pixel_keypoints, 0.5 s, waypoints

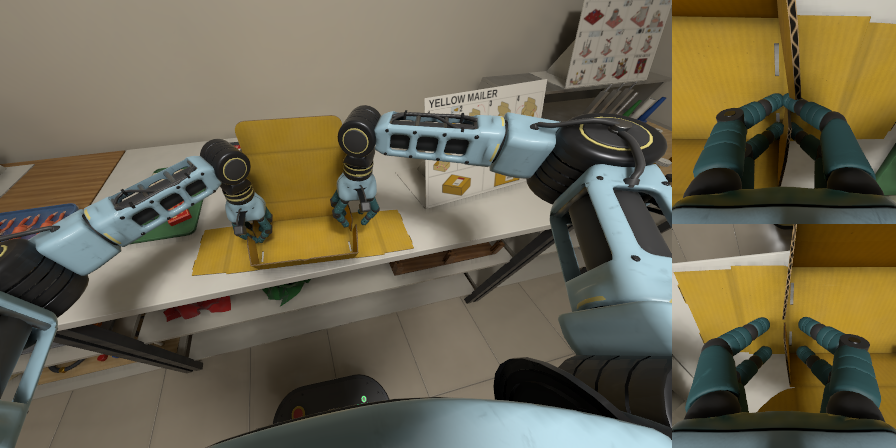R 44 -20 559, 1 64 77, -99 12 -9, 29, tips 19 -22 131, 19 23 131, -19 23 131, -19 -22 131. L -205 25 587, 0 64 77, -99 11 -9, 0, tips 19 5 131, 19 -7 130, -19 -7 131, -19 9 131. Base. Head -10 50. Camera 502, 0 -64 -77

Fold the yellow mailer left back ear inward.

R519448550522498541508501542t500506500i500494500m500493500r500508500 L407464502418513501425512501t500496498i500506497m500507497r500493497 B500500500
